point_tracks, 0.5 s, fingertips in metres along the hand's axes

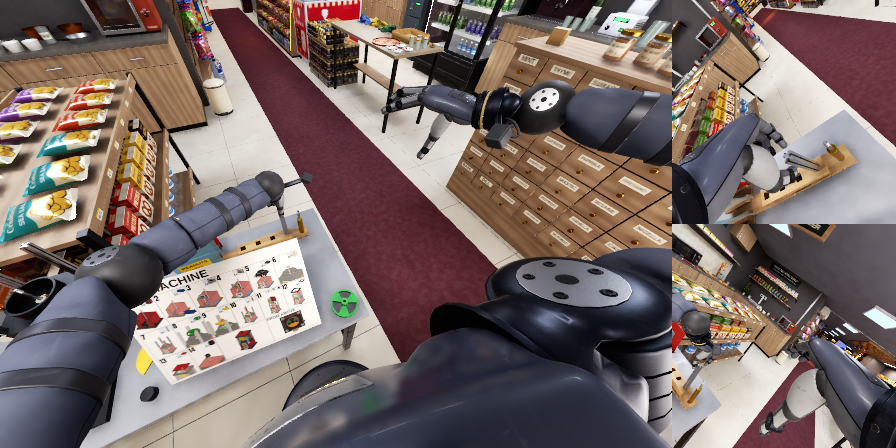R 149 -200 486, -45 23 86, -64 -76 -13, 96, tips 15 -15 122, 21 108 123, 4 108 124, -13 109 121, -28 107 101. L -191 -50 756, 0 62 79, 42 71 -56, 19, tips 15 -24 124, 15 -70 125, 6 -44 74, -10 -40 66, -21 -39 60. Base. Head -27 52. Camera 737, 0 -61 -79
0: (453.5, 89.9, 0.383)
1: (419.1, 152.1, 0.494)
2: (387.2, 108.7, 0.478)
3 thumb: (0.015, -0.015, 0.122)
4 index: (0.021, 0.108, 0.123)
5 middle: (0.004, 0.108, 0.124)
6 ring: (-0.013, 0.109, 0.121)
7 little: (-0.028, 0.107, 0.101)
10: (270.0, 180.9, 0.662)
11: (279.9, 212.0, 0.745)
12: (276.7, 204.3, 0.767)
13 thumb: (0.015, -0.024, 0.124)
14 index: (0.015, -0.070, 0.125)
15 middle: (0.006, -0.044, 0.074)
16 ring: (-0.010, -0.040, 0.066)
17 little: (-0.021, -0.039, 0.060)
base: (0.000, 0.000, 0.000)
head: (-0.465, 0.909)

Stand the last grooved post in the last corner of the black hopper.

0: (453.7, 90.0, 0.383)
1: (419.3, 152.2, 0.494)
2: (387.4, 108.7, 0.479)
6 ring: (-0.012, 0.109, 0.121)
10: (270.9, 183.5, 0.670)
11: (280.5, 214.0, 0.754)
12: (277.3, 206.3, 0.775)
13 thumb: (0.015, -0.023, 0.124)
14 index: (0.015, -0.071, 0.125)
16 ring: (-0.010, -0.041, 0.066)
base: (0.000, 0.000, -0.001)
